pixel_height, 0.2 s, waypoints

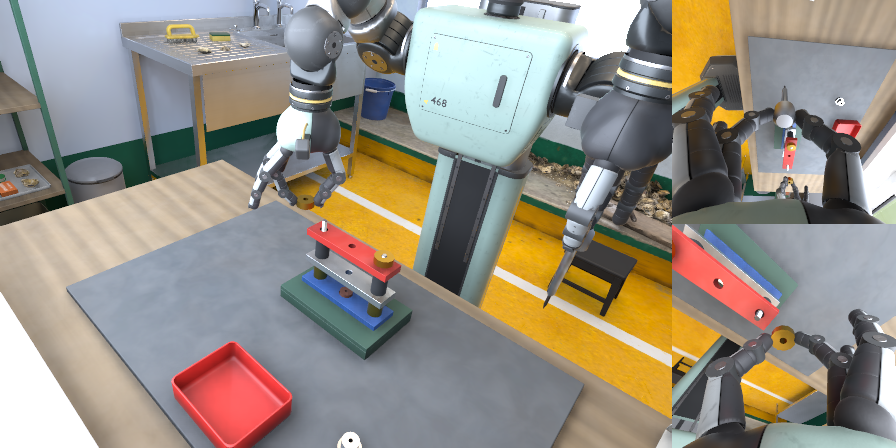R -20 342 606, 0 100 0, -100 0 -3, 23, tips 0 -22 145, 23 78 145, 0 19 147, -23 78 145. L 284 237 392, -1 100 0, -68 -1 -73, 20, tips 0 20 145, 23 -78 145, 0 -17 146, -23 -78 145. Base. Camera 532, 5 54 84, 100 -8 0

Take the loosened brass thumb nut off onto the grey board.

R283196175500554500485t500507497i500500500m500487495r500501500 L579228296500500500485t500487495i500499500m500518492r500499500 B500500500
